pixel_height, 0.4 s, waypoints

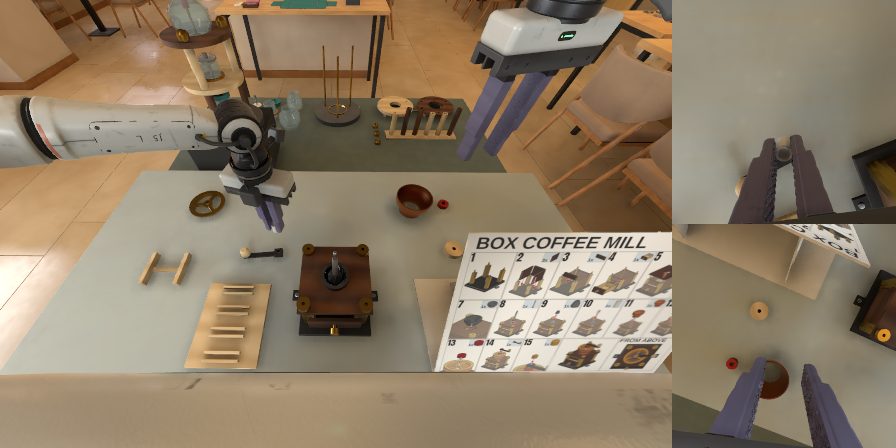R 228 236 318, 0 100 -1, -97 0 -25, 39. L -147 464 330, 0 100 1, 96 0 -26, 16. Base. Head 0 54. Camera 539, 0 81 58, 100 0 0

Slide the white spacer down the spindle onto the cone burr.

R478147303 L297222195499500500485 B500500500
